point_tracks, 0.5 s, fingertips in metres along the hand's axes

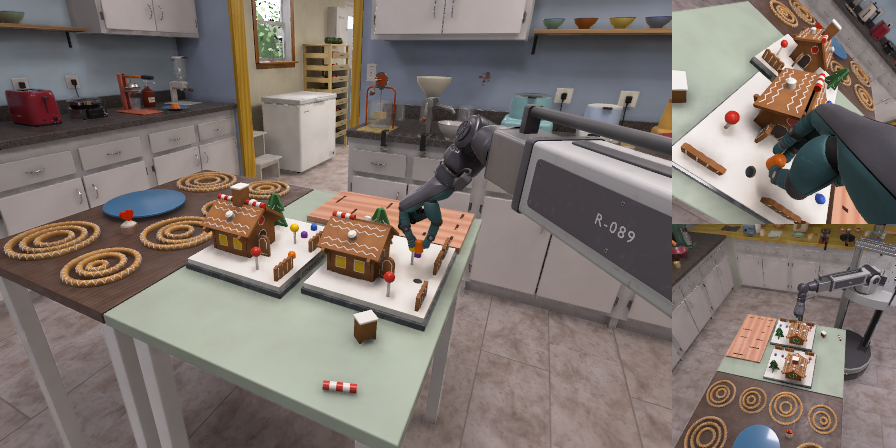R 170 34 778, 11 93 36, -89 -7 45, 11, tips 15 34 122, 23 61 122, 7 59 123, -8 29 64, -17 30 57. Base. Camera 452, 1 -91 -41
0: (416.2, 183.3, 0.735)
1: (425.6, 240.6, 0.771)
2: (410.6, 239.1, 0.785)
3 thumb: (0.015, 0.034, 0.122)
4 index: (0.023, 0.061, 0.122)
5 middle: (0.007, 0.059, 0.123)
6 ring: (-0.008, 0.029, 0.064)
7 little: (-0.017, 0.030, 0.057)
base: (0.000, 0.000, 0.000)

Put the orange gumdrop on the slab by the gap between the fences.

0: (416.0, 212.1, 0.761)
1: (422.7, 265.7, 0.800)
2: (413.4, 264.6, 0.809)
3 thumb: (0.015, 0.042, 0.119)
4 index: (0.023, 0.058, 0.121)
5 middle: (0.006, 0.053, 0.121)
6 ring: (-0.008, 0.030, 0.063)
7 little: (-0.016, 0.031, 0.058)
